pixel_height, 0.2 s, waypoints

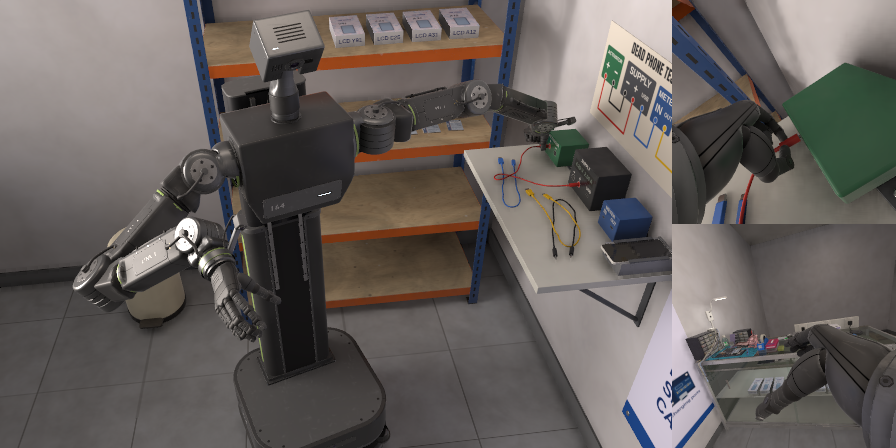R -141 730 721, 80 52 -31, -17 -30 -94, 81, tips 13 -10 103, 18 89 104, 3 90 105, -11 90 102, -24 88 86. L 614 996 1679, 23 97 3, 7 2 -100, 0, tips 12 -30 90, 15 -46 93, 5 -38 52, -9 -36 47, -19 -35 43. Base. Camera 1026, -2 60 80, 100 4 0

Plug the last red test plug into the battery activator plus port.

R268312296500500500500 L543147030499498499501t506477482i506524479m500500500r500500500l500500500 B500500500
